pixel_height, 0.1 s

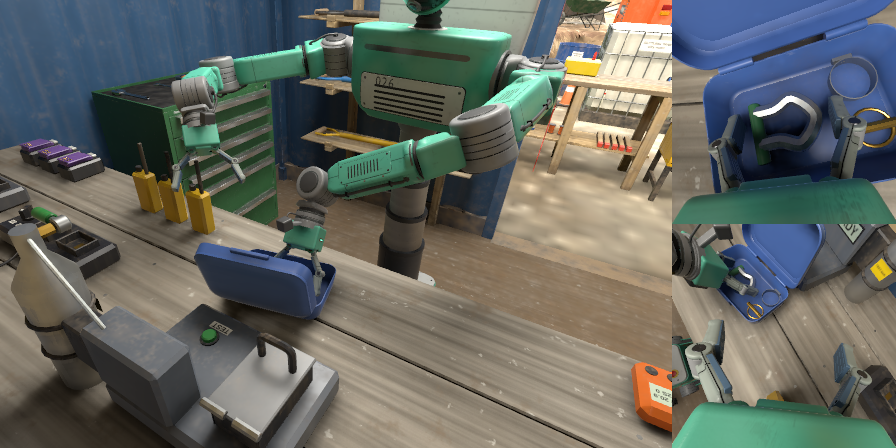R -257 377 727, 25 70 -66, -93 0 -36, 116. L -77 537 594, -24 76 -61, -93 0 37, 95. Base. Camera 561, 2 54 84, 100 -3 0

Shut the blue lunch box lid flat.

R209185184500500500500 L289275052 B500500500
